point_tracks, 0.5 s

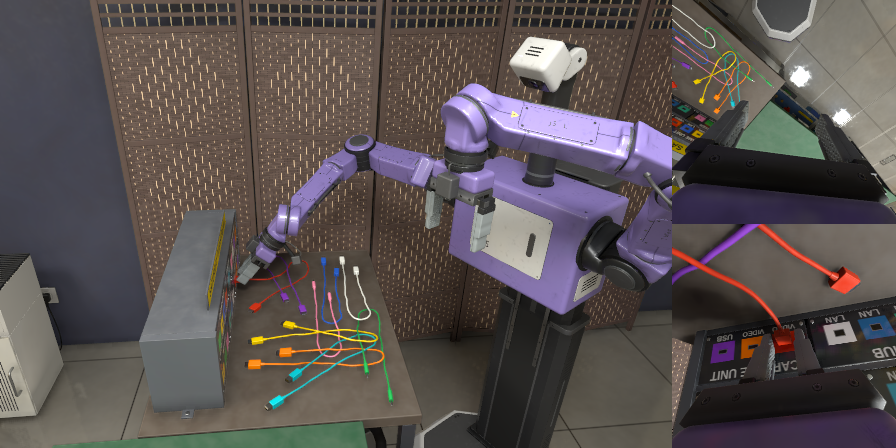R -256 141 1383, -62 72 30, 11 46 -88, 30. L 209 13 881, -2 89 46, 59 38 -71, 94. Camera 821, 1 -89 -46
0: (267.9, 243.0, 1.348)
1: (243.1, 269.0, 1.405)
2: (242.1, 278.8, 1.362)
10: (462.7, 166.5, 0.826)
11: (479.5, 243.8, 0.840)
12: (430.1, 218.6, 0.921)

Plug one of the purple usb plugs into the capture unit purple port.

0: (277.8, 233.6, 1.346)
1: (251.7, 262.0, 1.394)
2: (252.8, 270.6, 1.354)
10: (461.9, 166.5, 0.826)
11: (478.7, 243.6, 0.841)
12: (429.5, 218.5, 0.922)
